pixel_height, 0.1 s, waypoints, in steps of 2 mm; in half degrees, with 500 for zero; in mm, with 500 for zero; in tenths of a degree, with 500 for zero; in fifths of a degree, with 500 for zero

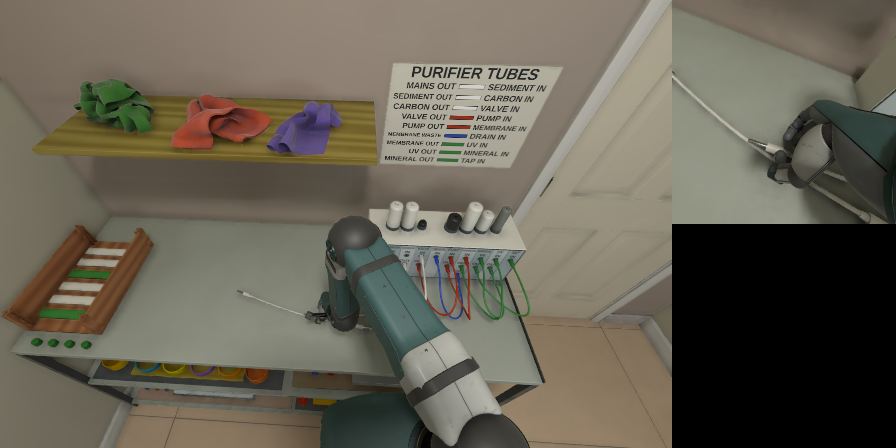R -62 981 468, -41 91 -5, 11 10 99, 10, tips 17 29 106, 17 65 108, 7 44 74. Base. Head 2 48. Camera 1794, 0 74 67, 100 0 0

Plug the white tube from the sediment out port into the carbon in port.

R316313399493503499495t500503499i501497499m500500499 B500500500 E499500
